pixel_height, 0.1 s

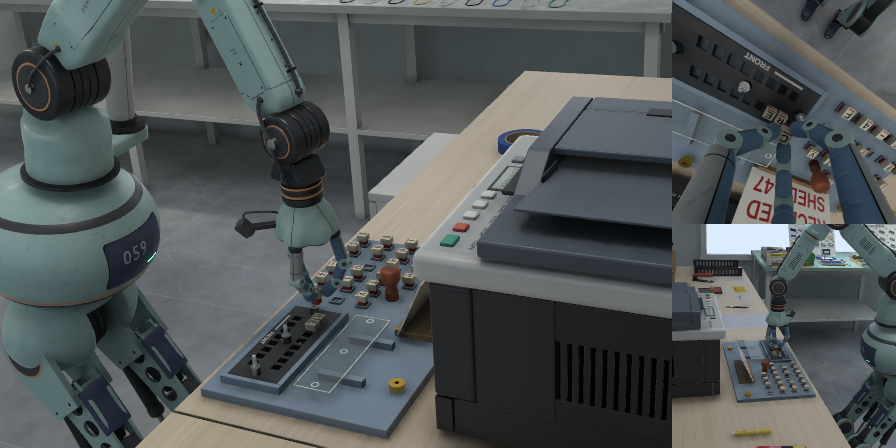R -99 727 1345, 1 100 4, 44 -4 90, 15, tips 0 -13 146, 15 8 147, -15 8 147. Base. Camera 811, -4 42 91, 100 9 0

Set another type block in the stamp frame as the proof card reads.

R305306072500500500486t500504498i490497496m510497495 B500500500
